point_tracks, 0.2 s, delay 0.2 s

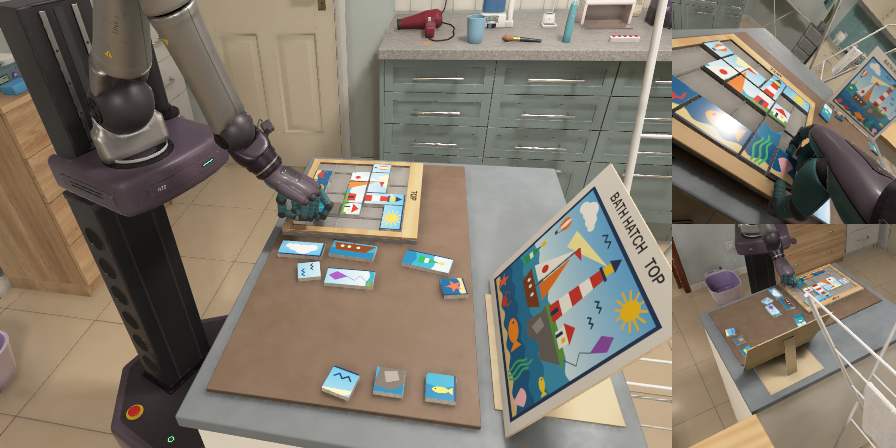R -63 -7 975, 5 81 58, 98 7 -18, 23, tips 17 21 106, 17 72 108, 6 45 62, -10 43 56, -22 42 51. Camera 579, -5 -81 -58
0: (298.9, 169.1, 0.905)
1: (294.4, 219.1, 0.979)
2: (314.6, 220.5, 0.971)
3: (0.017, 0.021, 0.106)
4: (0.017, 0.072, 0.108)
5: (0.006, 0.045, 0.062)
6: (-0.010, 0.043, 0.056)
7: (-0.022, 0.042, 0.051)

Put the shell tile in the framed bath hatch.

0: (298.2, 163.9, 0.896)
1: (290.4, 214.5, 0.972)
2: (317.6, 216.3, 0.961)
3: (0.015, 0.011, 0.114)
4: (0.015, 0.083, 0.114)
5: (0.006, 0.044, 0.068)
6: (-0.010, 0.039, 0.059)
7: (-0.022, 0.041, 0.055)
